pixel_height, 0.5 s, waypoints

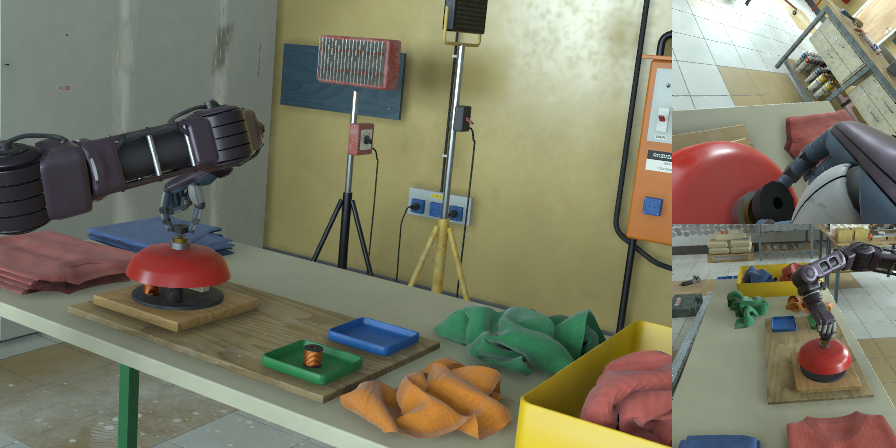R -249 342 1551, 0 100 0, -100 0 8, 14, tips 13 21 104, 13 58 105, 5 38 52, -9 35 47, -18 35 43. Base. Camera 505, 2 20 98, 100 -7 0

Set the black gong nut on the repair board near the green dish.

R185222172500512500486t502517495i502484495m500500500r500500500l501499501 B500500500
